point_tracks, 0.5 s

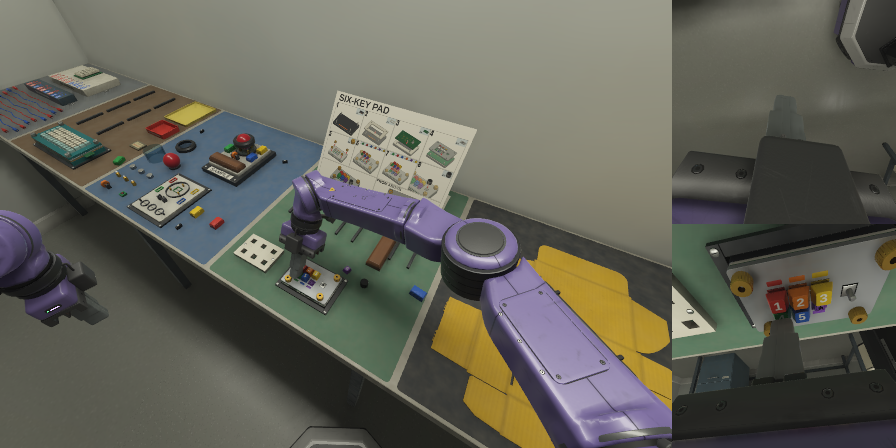R -96 115 679, -22 87 44, 85 39 -34, 0. L -433 164 506, 0 66 75, 63 58 -52, 0. Base. Camera 638, 0 -66 -75
0: (303.7, 227.7, 0.626)
1: (292.0, 268.5, 0.683)
2: (298.6, 272.2, 0.676)
10: (42.5, 280.0, 0.416)
11: (95.9, 317.8, 0.501)
12: (93.9, 309.5, 0.511)
base: (0.000, 0.000, 0.000)

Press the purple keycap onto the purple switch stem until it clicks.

0: (345.1, 216.7, 0.604)
1: (328.2, 251.8, 0.683)
2: (340.0, 261.5, 0.664)
10: (42.5, 279.7, 0.415)
11: (95.9, 317.6, 0.500)
12: (93.9, 309.3, 0.511)
